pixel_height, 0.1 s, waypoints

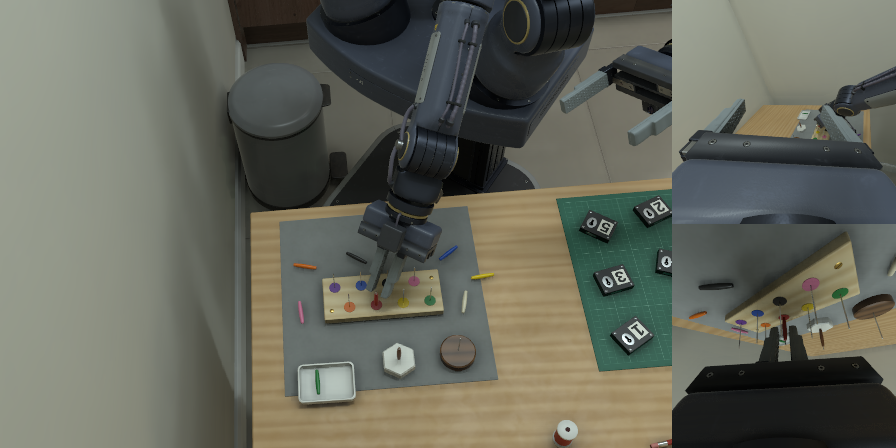R 8 1107 572, -33 76 -56, 87 0 -50, 14. L 293 815 652, -83 7 -56, -49 40 77, 110. Camera 1159, -5 85 53, 100 5 0

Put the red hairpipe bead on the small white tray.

R379291038500499500500 L602116344500500500500
